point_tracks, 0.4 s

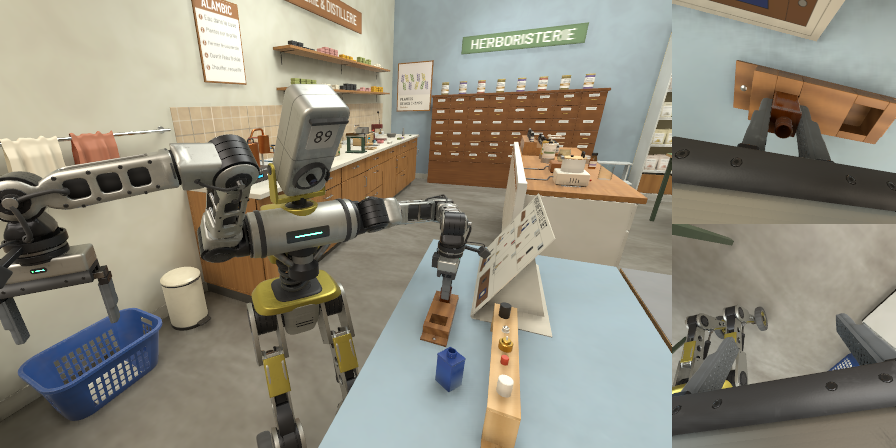R -423 158 502, 3 94 35, -92 16 -35, 110. L 317 194 907, 3 94 35, -45 32 -83, 28. Base. Camera 563, -3 -94 -35
0: (41.6, 254.3, 0.460)
1: (116.0, 312.0, 0.524)
2: (15.9, 334.1, 0.479)
10: (449.4, 253.0, 0.865)
11: (444.0, 295.0, 0.888)
12: (446.7, 286.7, 0.927)
base: (0.000, 0.000, 0.000)

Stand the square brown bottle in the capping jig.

0: (41.5, 254.4, 0.460)
1: (116.0, 312.2, 0.524)
2: (15.9, 334.3, 0.479)
10: (449.2, 254.6, 0.867)
11: (444.1, 295.7, 0.893)
12: (446.3, 288.9, 0.925)
